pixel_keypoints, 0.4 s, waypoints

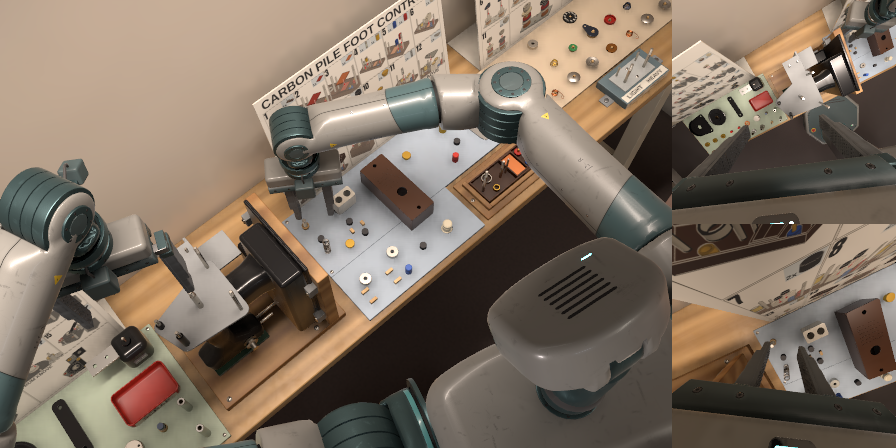R -42 -28 1356, 10 45 89, 99 -13 -4, 50. L -263 99 938, 9 44 89, 94 -34 7, 128. Base. Camera 1260, -9 -44 -90

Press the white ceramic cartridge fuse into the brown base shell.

R457438502448489502483479504 L267558500 B500500500
